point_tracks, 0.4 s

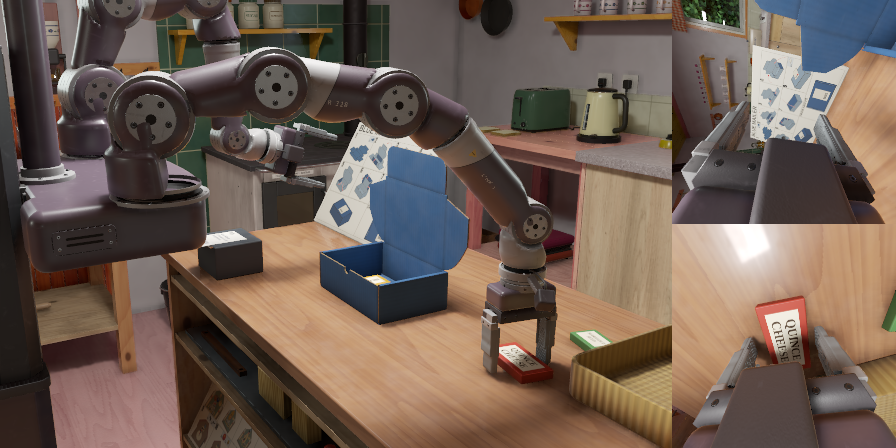R 283 209 1110, 1 96 27, 95 -10 29, 84. L -28 -136 1521, 81 15 57, -25 96 11, 94. Base. Camera 516, -1 -96 -26
0: (520.4, 284.9, 1.077)
1: (486.5, 362.0, 1.095)
2: (544.8, 352.1, 1.125)
10: (274.1, 147.6, 1.452)
11: (315.5, 185.0, 1.527)
12: (328.9, 133.4, 1.514)
base: (0.000, 0.000, 0.000)

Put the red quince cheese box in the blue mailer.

0: (520.0, 285.8, 1.077)
1: (486.5, 363.0, 1.095)
2: (544.8, 352.8, 1.125)
10: (273.8, 147.6, 1.453)
11: (315.2, 185.0, 1.527)
12: (328.6, 133.3, 1.514)
